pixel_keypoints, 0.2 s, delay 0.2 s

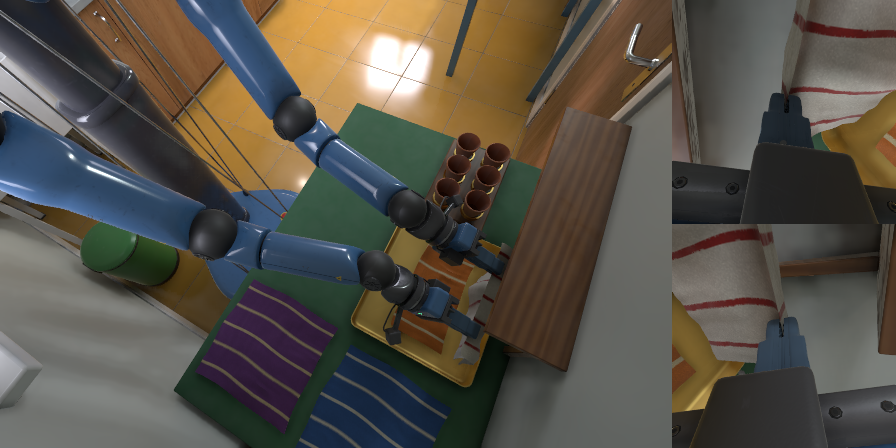R 260 204 609, 84 53 12, 26 -19 -95, 2. L 329 88 651, 84 53 12, -26 19 95, 2. Base. Camera 796, -8 -38 -92

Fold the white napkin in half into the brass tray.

R575602519617646529626649521 L602511519641556529650554521 B500500500
